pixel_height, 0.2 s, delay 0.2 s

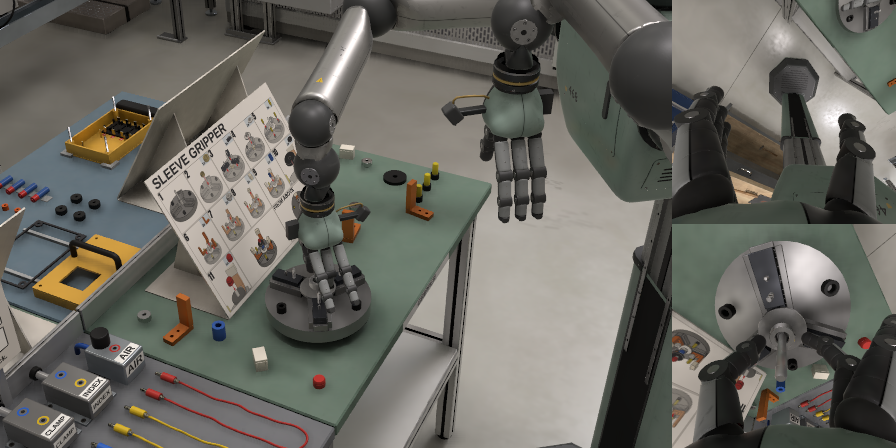R -40 1022 1255, -1 100 0, 43 1 -90, 41, tips 0 -31 145, 23 103 129, 0 28 147, -23 103 129. L 227 679 1042, 0 100 0, -17 0 99, 126, tips 0 76 145, 23 -74 147, 0 -74 147, -23 -74 147. Base. Camera 1119, 0 59 81, 100 1 0

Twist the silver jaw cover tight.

R317277089500500498485t500509500i500500500m500491500r500499501 L502178439500500500500 B500500500
